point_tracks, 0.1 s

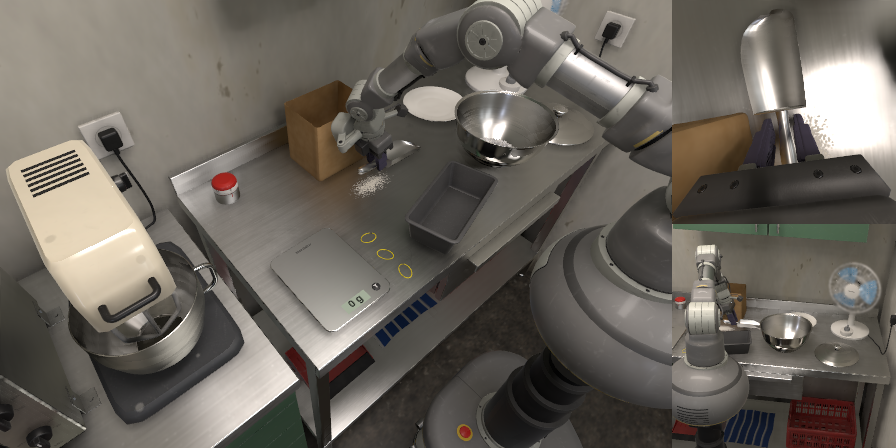R 108 -168 1082, 20 45 87, 63 62 -46, 28. Camera 734, 0 -66 -75
0: (370.1, 130.6, 0.978)
1: (369.7, 154.8, 1.093)
2: (382.0, 164.7, 1.071)

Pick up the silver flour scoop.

0: (371.5, 134.1, 0.989)
1: (370.8, 157.6, 1.105)
2: (382.9, 167.6, 1.083)
